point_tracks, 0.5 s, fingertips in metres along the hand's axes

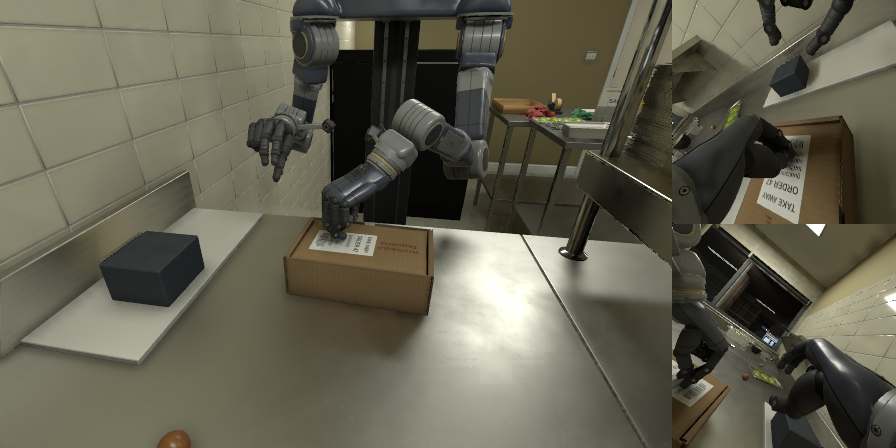R -120 -109 661, -7 92 -39, -7 -39 -92, 39, tips 15 20 125, 24 74 125, 6 74 125, -10 41 66, -21 39 59. L 4 18 638, -12 90 41, 92 -5 39, 0, tips 16 -54 119, 24 -49 124, 5 -41 119, -10 -43 57, -22 -41 52. Base. Camera 404, 0 -89 -46
0: (280.8, 116.1, 0.708)
1: (276.0, 174.2, 0.688)
2: (268.9, 157.3, 0.634)
3 thumb: (0.015, 0.020, 0.125)
4 index: (0.024, 0.074, 0.125)
5 middle: (0.006, 0.074, 0.125)
6 ring: (-0.010, 0.041, 0.066)
7 little: (-0.021, 0.039, 0.059)
10: (345.9, 170.0, 0.589)
11: (341.9, 232.5, 0.642)
12: (332.0, 233.1, 0.634)
13 thumb: (0.016, -0.054, 0.119)
14 index: (0.024, -0.049, 0.124)
15 middle: (0.005, -0.041, 0.119)
16 ring: (-0.010, -0.043, 0.057)
17 little: (-0.022, -0.041, 0.052)
base: (0.000, 0.000, 0.000)

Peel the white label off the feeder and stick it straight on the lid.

0: (278.5, 114.3, 0.710)
1: (273.7, 172.3, 0.691)
2: (266.4, 155.6, 0.637)
10: (328.8, 170.4, 0.592)
11: (326.3, 232.4, 0.645)
12: (316.2, 233.1, 0.638)
13 thumb: (0.013, -0.044, 0.121)
14 index: (0.025, -0.053, 0.127)
15 middle: (0.005, -0.051, 0.125)
16 ring: (-0.011, -0.044, 0.054)
17 little: (-0.022, -0.043, 0.049)
